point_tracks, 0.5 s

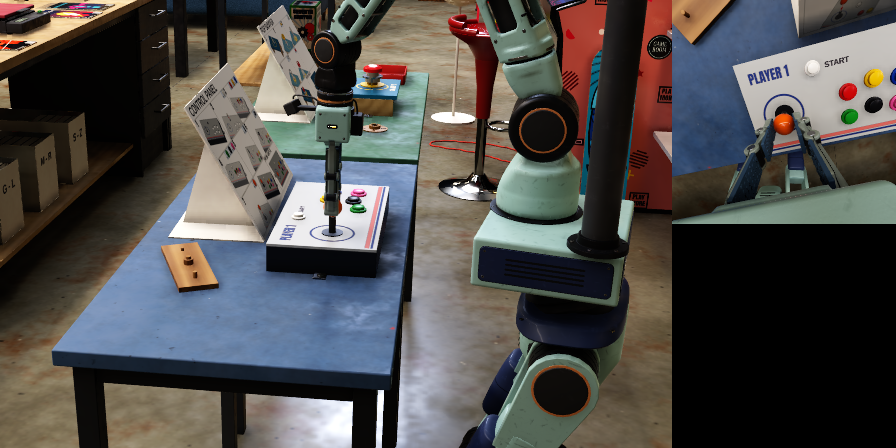R -6 -44 1799, -3 93 36, 9 -35 93, 32. Base. Camera 1579, 2 -93 -36
0: (333.1, 136.0, 1.757)
1: (330.3, 203.9, 1.775)
2: (332.8, 194.5, 1.824)
base: (0.000, 0.000, 0.000)

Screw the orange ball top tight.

0: (333.6, 136.6, 1.757)
1: (327.0, 200.5, 1.795)
2: (336.9, 199.2, 1.803)
